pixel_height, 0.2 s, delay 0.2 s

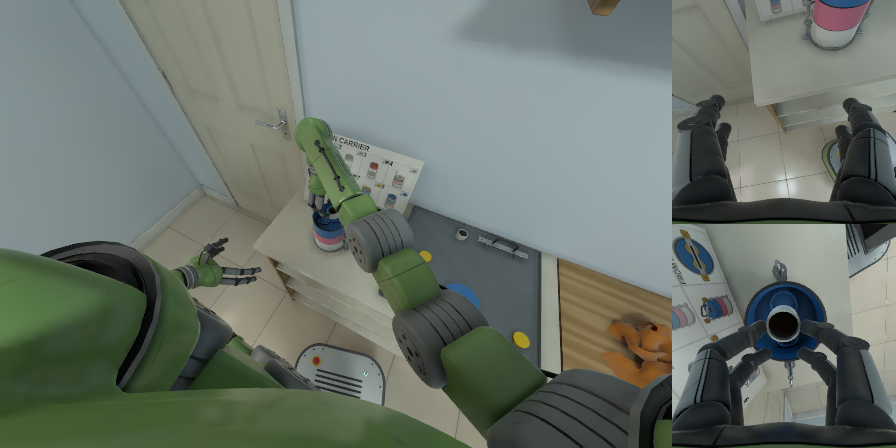R -24 579 461, 11 99 -9, -66 1 -75, 34, tips 19 -25 147, 18 25 146, -18 24 147, -18 -24 146. L -301 635 298, 39 68 62, 78 12 -62, 126, tips 18 74 147, 18 -74 147, -18 -74 147, -18 74 147. Base. Camera 768, 0 83 56, 100 0 0

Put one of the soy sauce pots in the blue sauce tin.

R326211160500499501485t499505499i500494498m500500500r500500500 L237258133500500500500 B500500500
